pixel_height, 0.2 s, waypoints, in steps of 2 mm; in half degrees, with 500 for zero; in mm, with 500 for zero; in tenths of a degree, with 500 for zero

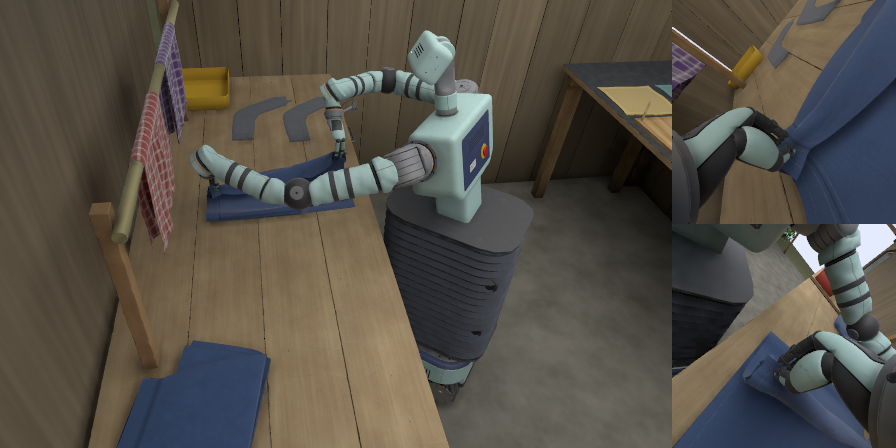R 45 987 1505, 0 100 0, 14 0 -99, 0, tips 14 40 101, 18 49 105, 2 44 105. L -352 1041 1356, 1 100 1, 23 1 -97, 0, tips 15 -38 101, 17 -51 105, 2 -46 104. Base. Camera 1893, 2 66 75, 100 -4 0

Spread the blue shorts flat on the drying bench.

R340147472500500500500t504525485i498475487m502489494 L214185433500500500500t502474484i500523488m502511494 B500500500
